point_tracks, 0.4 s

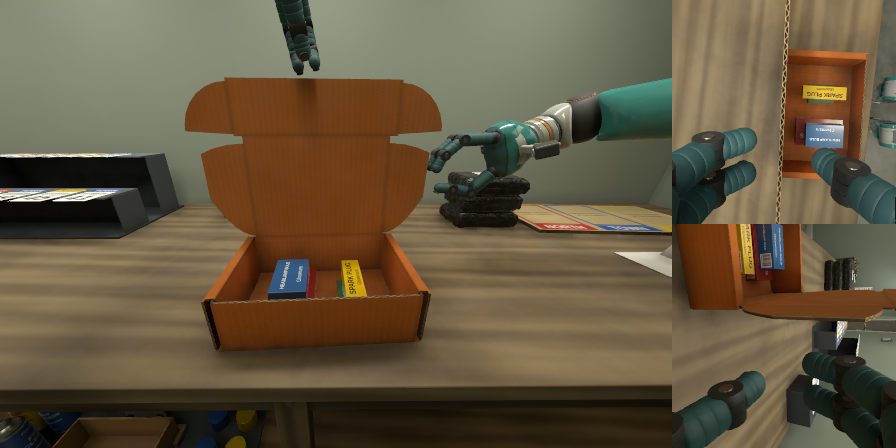R 180 -82 386, -92 38 10, -38 -84 -37, 23, tips 0 -20 145, 12 19 146, -12 19 146. L -40 -214 280, 22 90 38, 5 38 -92, 34, tips 0 26 145, 12 -25 146, -12 -25 146. Base. Head -2 23. Camera 1056, 0 -92 -38
0: (508.7, 146.8, 0.374)
1: (441.8, 186.4, 0.394)
2: (436.7, 163.6, 0.378)
3: (0.000, -0.020, 0.145)
4: (0.012, 0.019, 0.146)
5: (-0.012, 0.019, 0.146)
10: (270.5, -84.8, 0.234)
11: (300.7, 44.0, 0.255)
12: (304.2, 58.1, 0.305)
13: (0.000, 0.026, 0.145)
14: (0.012, -0.025, 0.146)
15: (-0.012, -0.025, 0.146)
base: (0.000, 0.000, 0.000)
head: (-0.041, 0.393)

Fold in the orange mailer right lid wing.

0: (486.3, 150.4, 0.373)
1: (420.2, 190.0, 0.393)
2: (414.1, 167.1, 0.377)
3: (0.000, -0.021, 0.146)
4: (0.012, 0.019, 0.147)
5: (-0.012, 0.020, 0.147)
10: (291.0, 4.0, 0.264)
11: (317.2, 113.0, 0.290)
12: (318.1, 115.1, 0.329)
13: (0.000, 0.021, 0.145)
14: (0.012, -0.018, 0.146)
15: (-0.012, -0.018, 0.146)
